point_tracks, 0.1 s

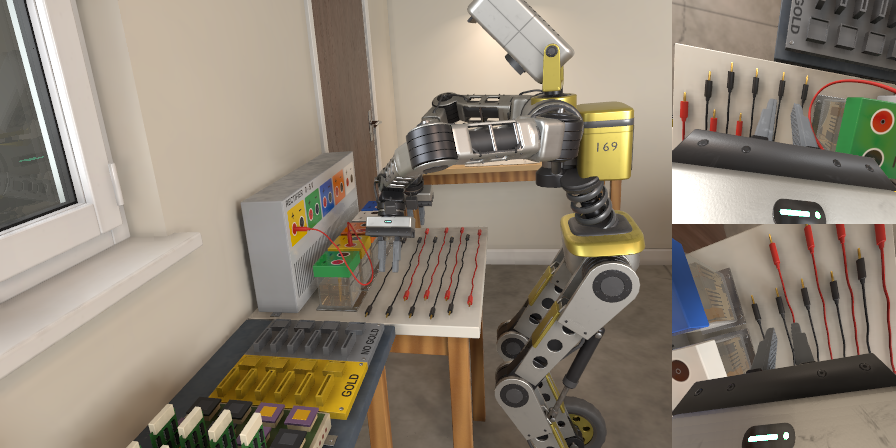R 252 -11 1656, 20 76 61, 94 2 -33, 22. L 126 103 1272, -5 99 -10, -93 -1 36, 22. Base. Camera 579, -11 -95 -29
0: (411.8, 188.3, 1.582)
1: (409.5, 219.2, 1.663)
2: (422.8, 219.4, 1.649)
10: (389.9, 216.3, 1.284)
11: (379.5, 265.8, 1.280)
12: (396.3, 266.5, 1.265)
base: (0.000, 0.000, 0.000)

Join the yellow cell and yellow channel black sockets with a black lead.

0: (411.3, 193.8, 1.588)
1: (409.8, 223.3, 1.672)
2: (423.0, 223.1, 1.659)
10: (389.6, 226.3, 1.295)
11: (380.8, 275.8, 1.286)
12: (397.8, 276.0, 1.273)
